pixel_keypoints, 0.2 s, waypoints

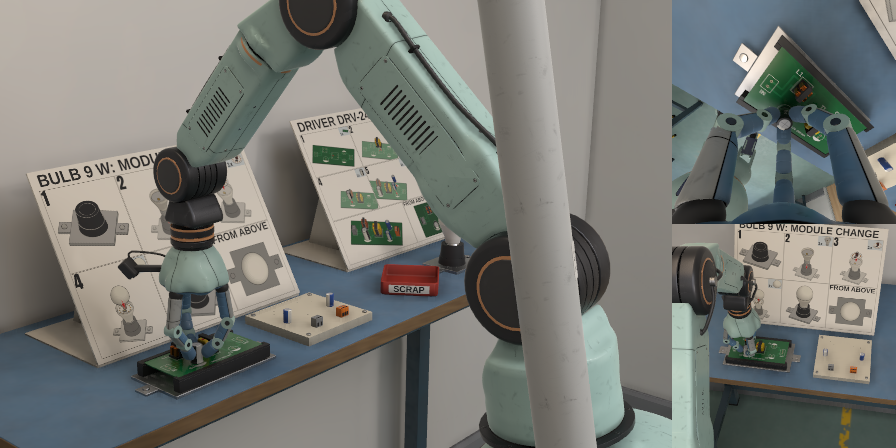R -195 172 1437, 0 96 27, 53 -23 82, 13, tips 0 -14 146, 13 8 146, -12 7 146. Camera 607, 0 -96 -27

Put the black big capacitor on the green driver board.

R358562500356687504365680497t500508496i490494494m511493494
